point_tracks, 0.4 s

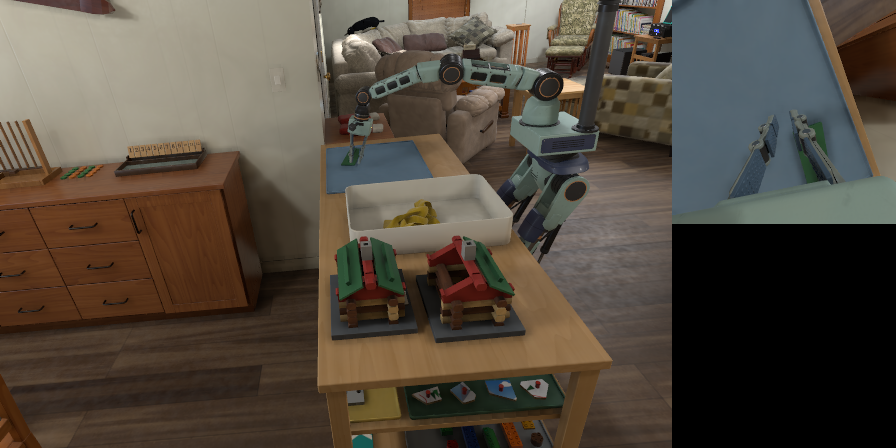R 88 -293 1943, -11 84 53, -97 -21 14, 23. Base. Camera 764, -9 -87 -49
0: (358.4, 131.7, 1.880)
1: (359.4, 158.3, 1.940)
2: (350.0, 156.4, 1.946)
base: (0.000, 0.000, 0.000)

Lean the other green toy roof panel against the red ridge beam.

base: (0.000, -0.063, 0.000)
